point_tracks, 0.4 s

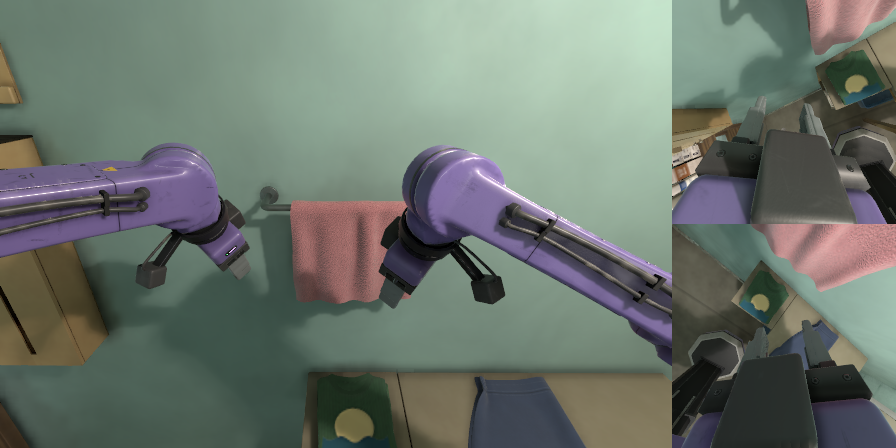R 97 89 485, -7 59 81, 64 -59 49, 50. L -174 57 531, -2 47 88, 74 60 -30, 50. Base. Head 0 25. Camera 1589, 0 -91 -42
0: (423.1, 238.7, 0.388)
1: (386.5, 299.2, 0.468)
2: (412.0, 267.4, 0.502)
10: (203.9, 223.1, 0.425)
11: (242.5, 271.2, 0.521)
12: (215.0, 244.4, 0.542)
base: (0.000, 0.000, 0.000)
head: (0.002, 0.437)

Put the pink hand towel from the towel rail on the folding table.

0: (429.9, 191.3, 0.410)
1: (402.4, 256.4, 0.495)
2: (415.8, 219.7, 0.530)
10: (234.4, 190.6, 0.427)
11: (262.5, 246.5, 0.521)
12: (244.7, 213.5, 0.548)
